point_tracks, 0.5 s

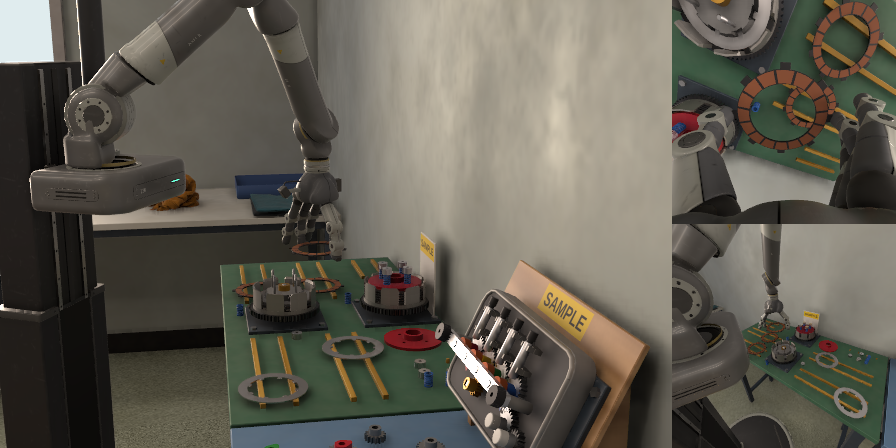R -43 47 1887, 1 97 23, -54 -19 82, 134, tips 0 -81 176, 30 99 175, 0 76 178, -30 99 175. Base. Camera 594, -1 -98 -22
0: (316.1, 193.4, 1.860)
1: (334.2, 250.1, 1.825)
2: (300.2, 236.4, 1.950)
3: (0.000, -0.081, 0.176)
4: (0.030, 0.099, 0.175)
5: (0.000, 0.076, 0.178)
6: (-0.030, 0.099, 0.175)
base: (0.000, 0.000, 0.000)

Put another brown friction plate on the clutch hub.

0: (292.4, 189.6, 1.754)
1: (302.9, 249.8, 1.717)
2: (284.2, 235.5, 1.844)
3: (0.000, -0.075, 0.177)
4: (0.030, 0.098, 0.175)
5: (0.000, 0.066, 0.179)
6: (-0.030, 0.098, 0.175)
